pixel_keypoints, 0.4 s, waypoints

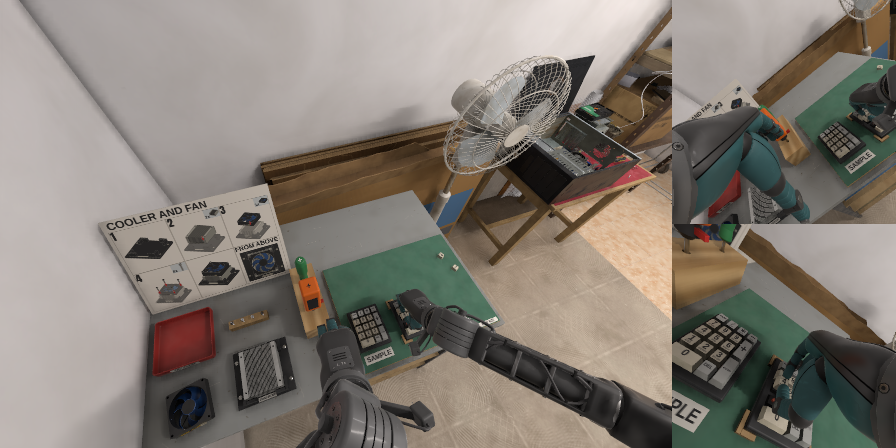R 193 255 750, 1 59 81, -32 -77 56, 4, tips 18 33 106, 18 59 108, 6 45 63, -10 43 56. L 16 254 497, 0 59 81, 23 78 -58, 96, tips 15 12 123, 21 -106 124, 4 -106 125, -13 -107 122. Base. Camera 799, 0 -59 -81

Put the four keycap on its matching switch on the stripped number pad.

R577611503569639506567630500t500503498i501495498m500499501r500499501 L509682500
